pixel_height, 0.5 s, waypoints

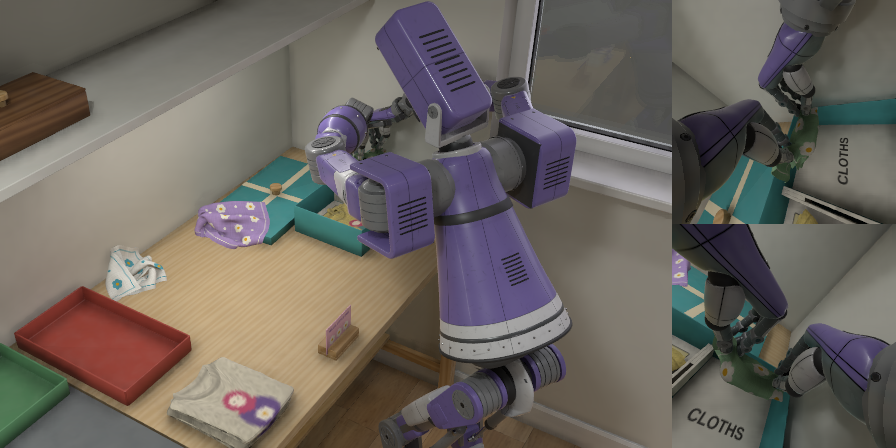R 115 1136 2135, -9 99 7, -80 -11 59, 0, tips 17 34 124, 21 49 125, 7 49 125, -13 47 122. L 67 1135 2066, 3 100 7, 6 6 -100, 0, tips 15 -39 125, 21 -54 127, 4 -51 126, -13 -47 122. Base. Camera 1281, 0 55 83, 100 0 0

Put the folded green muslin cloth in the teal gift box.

R375145138500500499499t502532485i497479490m498492495r500501500 L359156137500500499500t505464482i498523490m501510495r500499500 B500500500
